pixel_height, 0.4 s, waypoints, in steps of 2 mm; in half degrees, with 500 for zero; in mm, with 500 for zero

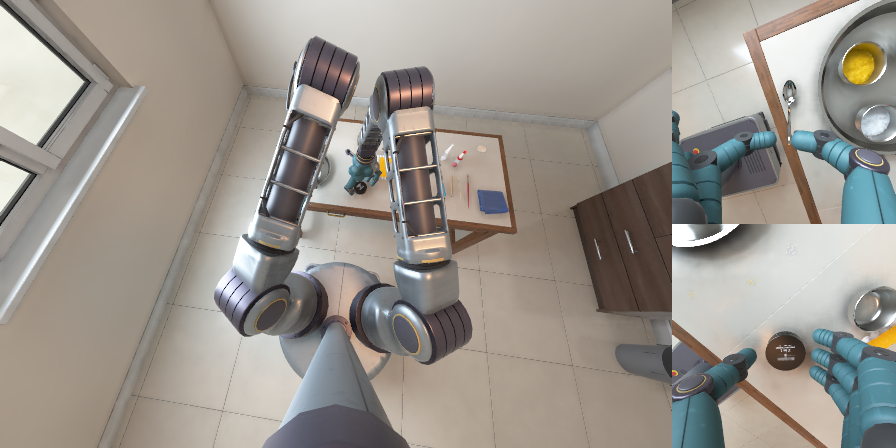R 133 1075 643, 0 100 0, 74 0 67, 96, tips 0 -63 232, 37 60 234, 0 61 235, -37 60 235. L -178 1057 561, -20 98 1, 45 8 89, 22, tips 0 26 208, 37 -164 206, 0 -24 210, -37 -164 206. Camera 1870, 0 93 36, 100 0 0

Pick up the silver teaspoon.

R374181433500500500501t500500500i500500500m500500500r500500499 L303197392501499499501t500500500i500500500m500500500r500500500
